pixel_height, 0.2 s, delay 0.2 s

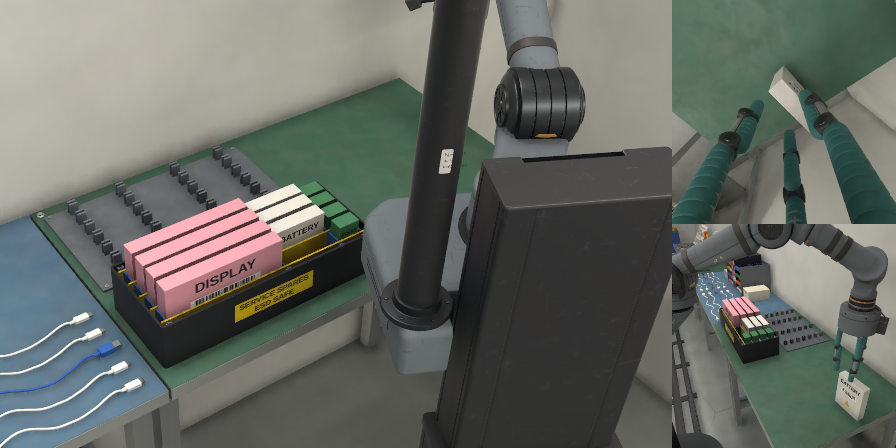R 279 1043 1696, 0 100 -2, -67 1 74, 51. Base. Camera 1187, 4 64 77, 100 -6 0

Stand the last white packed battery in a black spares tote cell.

R454077137501500499500 B500500500
